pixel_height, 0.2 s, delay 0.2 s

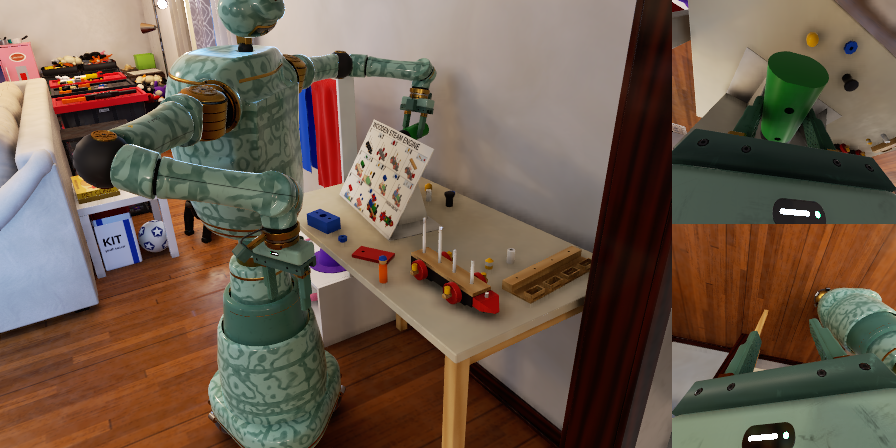R -123 530 812, 0 100 0, -84 0 55, 68. L 239 491 1760, -20 96 -19, 70 0 -71, 53. Base. Camera 711, -3 43 90, 100 6 0

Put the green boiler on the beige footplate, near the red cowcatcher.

R288296181500500500500 L415113301499590501490 B500500500
